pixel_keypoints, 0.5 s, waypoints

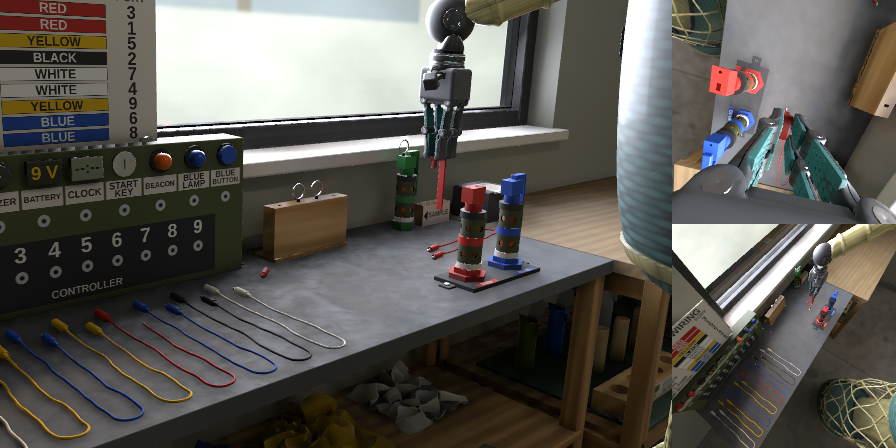R 193 -139 1398, -5 97 24, -69 -20 70, 13. Base. Camera 423, 5 -97 -24

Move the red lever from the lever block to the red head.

R638295459637398464628396458 B500500500
